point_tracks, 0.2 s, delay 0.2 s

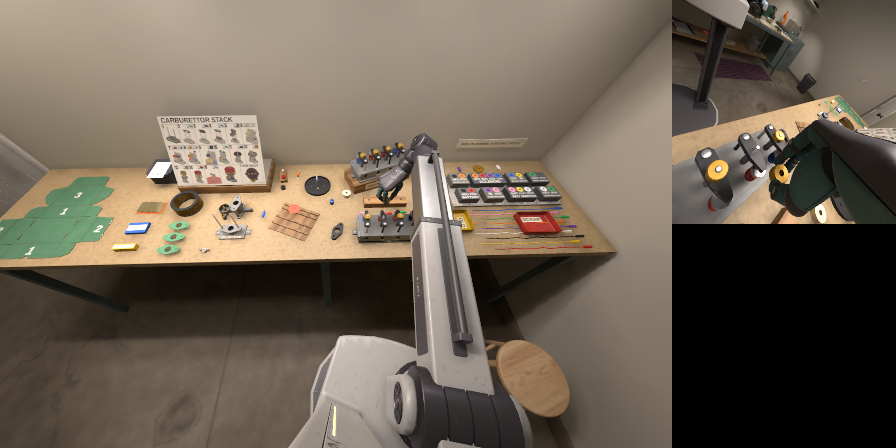R 204 -98 889, -1 58 81, -90 35 -25, 17, tips 15 30 122, 23 62 123, 6 63 123, -8 29 64, -17 31 56. Base. Camera 1679, 0 -58 -82
0: (392.8, 175.6, 0.792)
1: (390.2, 196.9, 0.894)
2: (382.3, 199.9, 0.885)
3: (0.015, 0.030, 0.122)
4: (0.023, 0.062, 0.123)
5: (0.006, 0.063, 0.123)
6: (-0.008, 0.029, 0.064)
7: (-0.017, 0.031, 0.056)
base: (0.000, 0.000, 0.000)

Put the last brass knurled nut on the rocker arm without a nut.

0: (392.9, 175.6, 0.792)
1: (388.6, 197.5, 0.892)
2: (384.0, 199.2, 0.886)
3: (0.016, 0.044, 0.117)
4: (0.022, 0.055, 0.121)
5: (0.006, 0.054, 0.120)
6: (-0.008, 0.029, 0.062)
7: (-0.017, 0.031, 0.057)
base: (-0.053, -0.007, 0.000)
